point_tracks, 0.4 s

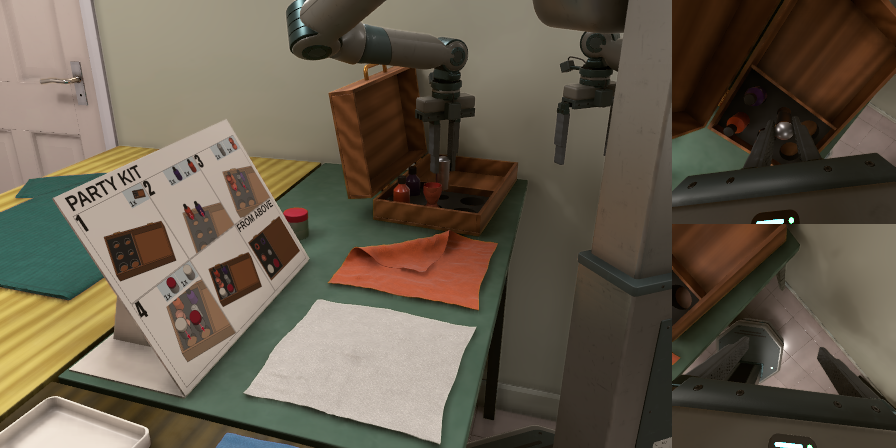R 584 -161 1427, 3 92 39, 95 -15 28, 128. L 254 -137 1445, 3 92 39, 95 -15 28, 32. Base. Camera 558, -3 -92 -39
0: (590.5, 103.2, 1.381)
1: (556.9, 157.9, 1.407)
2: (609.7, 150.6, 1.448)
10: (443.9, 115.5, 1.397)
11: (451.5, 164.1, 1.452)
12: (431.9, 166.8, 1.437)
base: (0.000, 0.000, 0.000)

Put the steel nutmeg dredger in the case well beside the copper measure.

0: (590.5, 103.3, 1.380)
1: (556.8, 157.9, 1.407)
2: (609.6, 150.6, 1.448)
10: (443.5, 126.7, 1.407)
11: (449.0, 174.8, 1.460)
12: (433.9, 177.0, 1.449)
